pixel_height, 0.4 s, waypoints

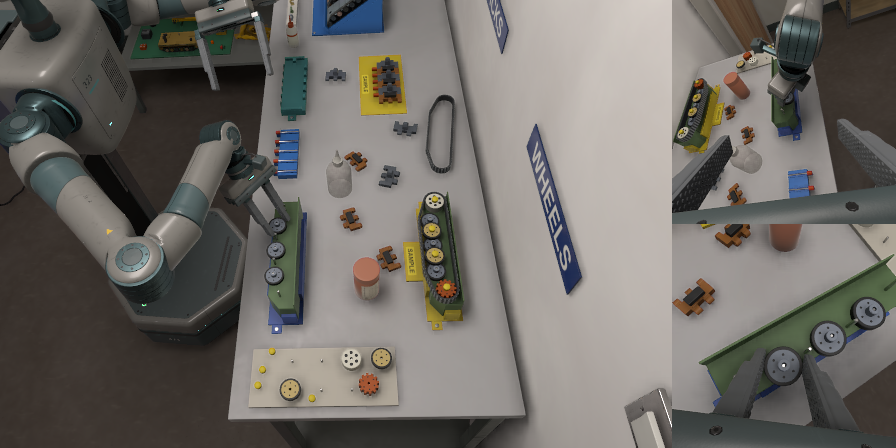R -208 1028 666, 36 88 -30, -63 -1 -78, 45. L -271 791 927, 19 66 -73, -97 22 -6, 128. Base. Camera 1122, -5 84 54, 100 6 0

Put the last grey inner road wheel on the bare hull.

R276223092500500500515 L241077331500500500500
